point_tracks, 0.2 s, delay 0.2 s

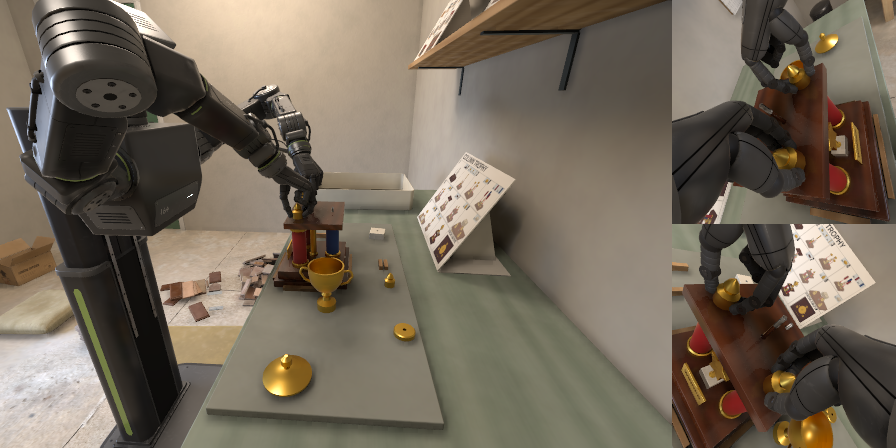R -91 -27 721, -2 93 37, 93 -12 34, 18, tips 12 24 104, 20 54 106, 5 55 105, -9 36 47, -18 35 42. L -82 -69 824, 0 92 39, -51 -34 79, 18, tips 14 -23 104, 20 -54 106, 5 -54 105, -8 -35 47, -18 -35 42. Base. Camera 440, 0 -93 -37
0: (294.7, 160.1, 0.677)
1: (288.4, 212.2, 0.715)
2: (304.2, 210.5, 0.728)
3: (0.012, 0.024, 0.104)
4: (0.020, 0.054, 0.106)
5: (0.005, 0.055, 0.105)
6: (-0.009, 0.036, 0.047)
7: (-0.018, 0.035, 0.042)
10: (302.7, 152.3, 0.778)
11: (301.3, 195.5, 0.839)
12: (307.4, 199.4, 0.809)
13: (0.014, -0.023, 0.104)
14: (0.020, -0.054, 0.106)
15: (0.005, -0.054, 0.105)
16: (-0.008, -0.035, 0.047)
17: (-0.018, -0.035, 0.042)
base: (0.000, 0.000, 0.000)

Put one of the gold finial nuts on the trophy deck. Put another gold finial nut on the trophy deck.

0: (293.9, 159.8, 0.677)
1: (292.9, 210.0, 0.728)
2: (299.7, 212.1, 0.715)
3: (0.015, 0.042, 0.099)
4: (0.018, 0.044, 0.102)
5: (0.005, 0.047, 0.102)
6: (-0.009, 0.035, 0.047)
7: (-0.018, 0.035, 0.043)
10: (302.4, 151.8, 0.780)
11: (306.8, 196.0, 0.834)
12: (301.6, 198.3, 0.815)
13: (0.016, -0.039, 0.099)
14: (0.018, -0.043, 0.102)
15: (0.005, -0.044, 0.101)
